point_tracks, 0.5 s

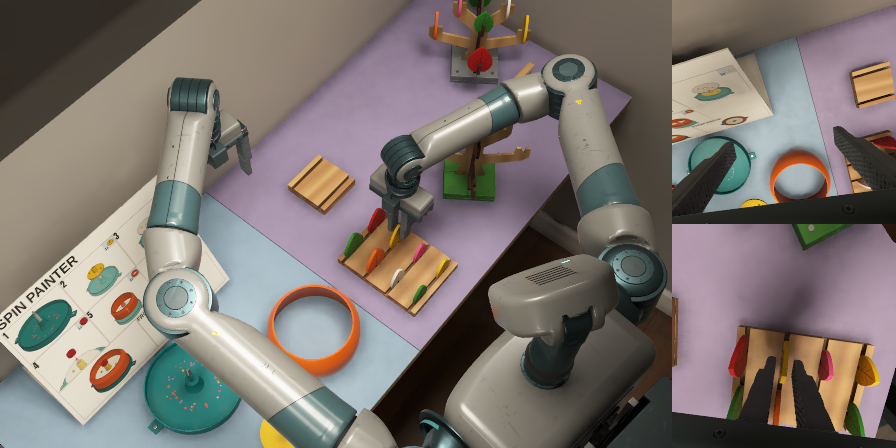R 135 10 1818, 3 52 86, 76 54 -35, 22. L -224 -68 1598, 3 52 86, 75 -58 33, 128. Camera 1636, -3 -51 -86
0: (400.0, 197.3, 1.715)
1: (390.3, 222.3, 1.825)
2: (405.6, 232.9, 1.811)
10: (206.0, 149.6, 1.495)
11: (246.7, 165.1, 1.622)
12: (184.5, 209.7, 1.574)

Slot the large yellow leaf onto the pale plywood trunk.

0: (400.5, 192.7, 1.701)
1: (394.6, 221.0, 1.807)
2: (402.1, 226.0, 1.800)
10: (206.1, 149.5, 1.496)
11: (246.7, 165.0, 1.622)
12: (184.6, 209.6, 1.574)
